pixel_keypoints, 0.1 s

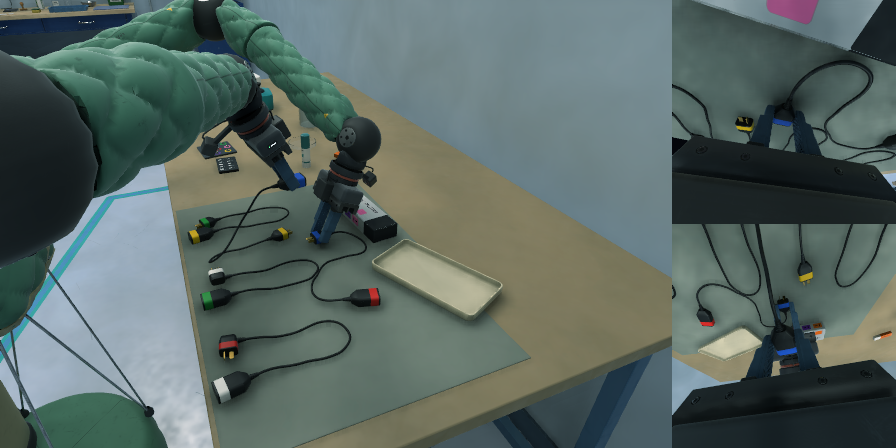R -90 -84 832, 38 65 65, -49 -45 74, 29. L -32 18 935, -36 88 31, 48 46 -75, 27. Camera 532, -1 -85 -53

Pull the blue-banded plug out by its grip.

R420356500453434513449429487 L505439504486519515482513493
